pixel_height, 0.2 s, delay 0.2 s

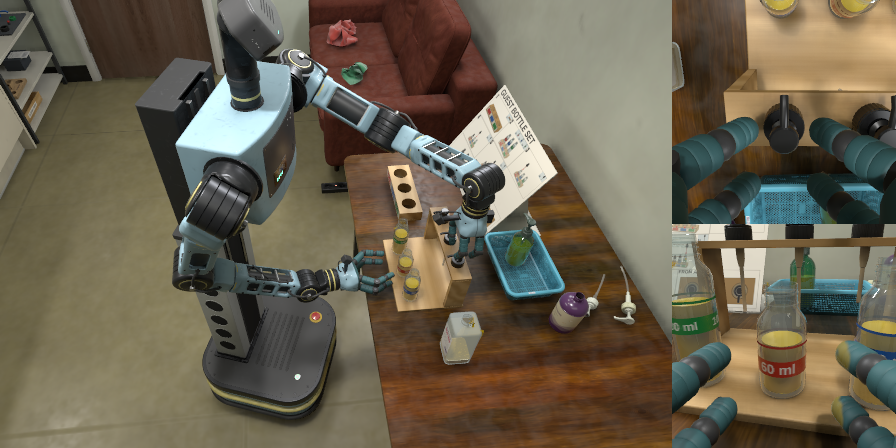R 136 1076 786, 96 4 29, 29 0 -96, 58, tips 18 -37 131, 19 37 131, -19 37 131, -19 -37 131. L 315 927 743, 0 100 0, -10 0 100, 28, tips 19 22 131, 19 -22 131, -19 -22 131, -19 22 131. Base. Camera 1132, 0 75 66, 100 0 0

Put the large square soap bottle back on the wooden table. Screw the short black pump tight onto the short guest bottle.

R392266054t500500500i500500500m500500500r500500500 L459253176500500500501t500500500i500500500m500500500r500500500 B500500500
